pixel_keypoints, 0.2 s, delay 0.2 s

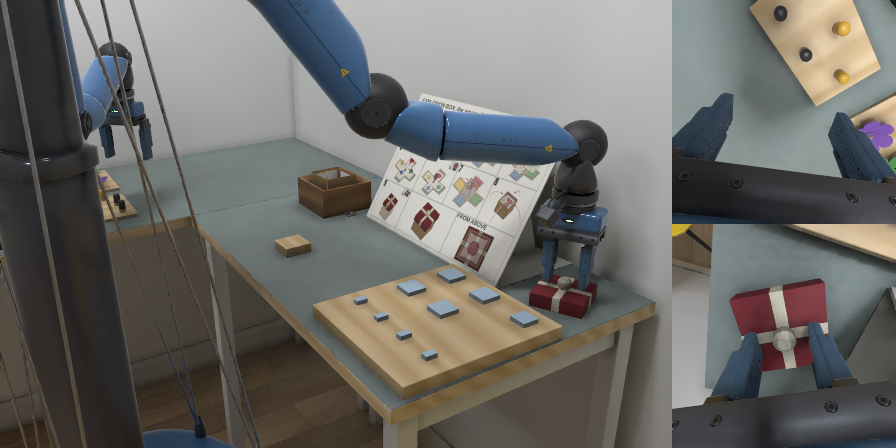R 380 87 1059, 3 93 37, -82 -19 54, 46. L -503 -172 1555, 3 93 37, -96 -8 27, 94. Base. Camera 533, -3 -93 -37

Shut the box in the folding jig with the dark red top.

R734482503742589507711578499 L286319500 B500500500
